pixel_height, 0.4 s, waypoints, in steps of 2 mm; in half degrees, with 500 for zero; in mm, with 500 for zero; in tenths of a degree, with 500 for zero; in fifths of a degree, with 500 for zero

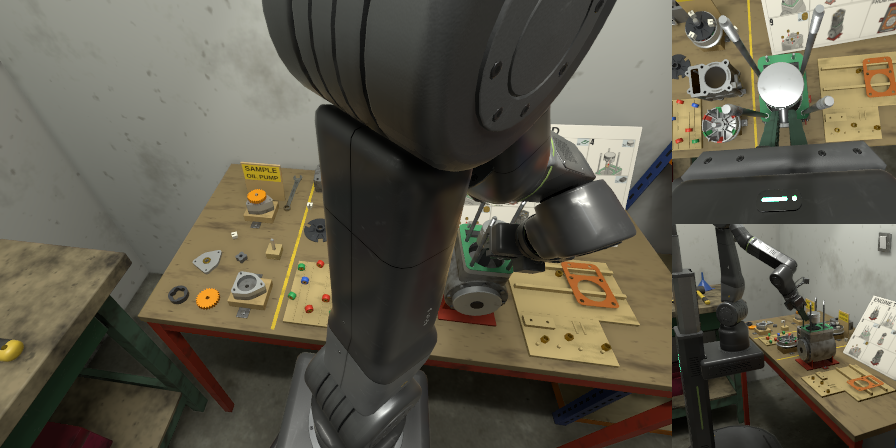R 307 467 378, 6 87 49, 99 0 -13, 13. Base. Head 9 46. Camera 1517, 0 72 70, 100 0 0

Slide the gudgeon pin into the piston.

R501252525500500501515 B500500500 E499499
